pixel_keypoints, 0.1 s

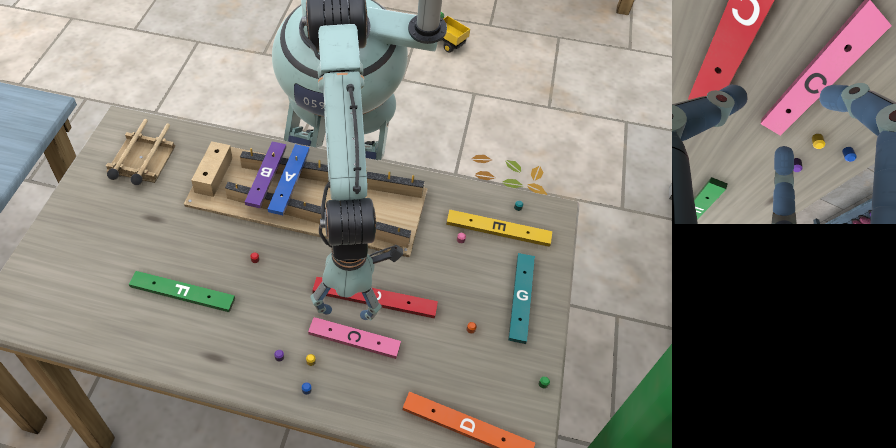R 22 145 1339, 0 59 81, -16 80 -58, 64, tips 0 -40 146, 34 20 146, -34 20 146. Base. Camera 1235, 0 -60 -80

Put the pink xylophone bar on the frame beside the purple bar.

R518586485523609487510669484t500500500i500500500m500500500
